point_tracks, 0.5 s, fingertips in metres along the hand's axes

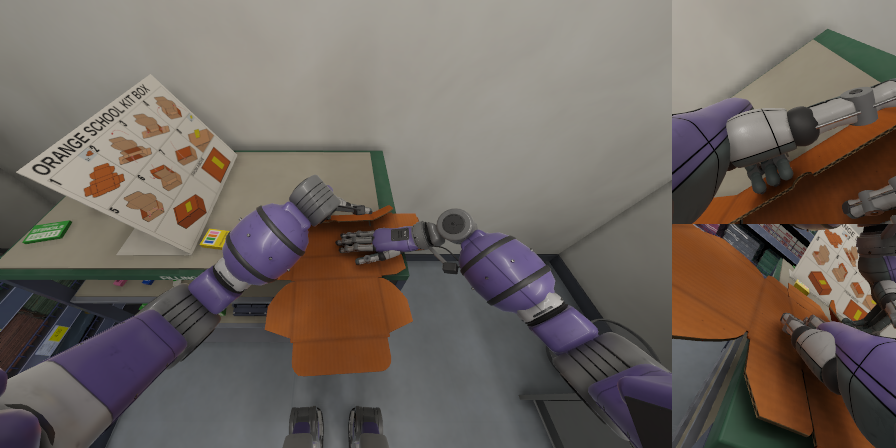R 103 97 603, -25 55 80, -96 -27 -11, 30, tips 55 104 74, 27 143 95, 4 154 101, -18 146 96. L -26 -21 614, 1 55 83, 6 83 -55, 10, tips 120 -12 55, 20 -36 106, 5 -37 105, -10 -36 102. Base. Head 0 52. Camera 1384, 0 -62 -79
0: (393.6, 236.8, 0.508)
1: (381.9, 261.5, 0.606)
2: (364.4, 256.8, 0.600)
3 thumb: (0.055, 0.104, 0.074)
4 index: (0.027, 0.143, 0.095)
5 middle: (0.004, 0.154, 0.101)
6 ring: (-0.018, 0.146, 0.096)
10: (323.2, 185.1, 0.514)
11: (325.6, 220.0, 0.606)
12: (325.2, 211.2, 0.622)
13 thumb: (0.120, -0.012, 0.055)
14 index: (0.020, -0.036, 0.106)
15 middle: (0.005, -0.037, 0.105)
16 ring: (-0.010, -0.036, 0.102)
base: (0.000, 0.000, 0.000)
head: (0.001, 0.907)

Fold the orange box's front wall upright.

0: (390.0, 240.3, 0.517)
1: (380.2, 264.8, 0.613)
2: (367.5, 262.0, 0.611)
3 thumb: (0.056, 0.104, 0.075)
4 index: (0.027, 0.144, 0.096)
5 middle: (0.006, 0.127, 0.123)
6 ring: (-0.017, 0.144, 0.098)
10: (323.8, 189.2, 0.521)
11: (325.6, 223.1, 0.613)
12: (325.3, 214.7, 0.629)
14 index: (0.019, -0.034, 0.110)
16 ring: (-0.010, -0.037, 0.102)
head: (0.003, 0.905)
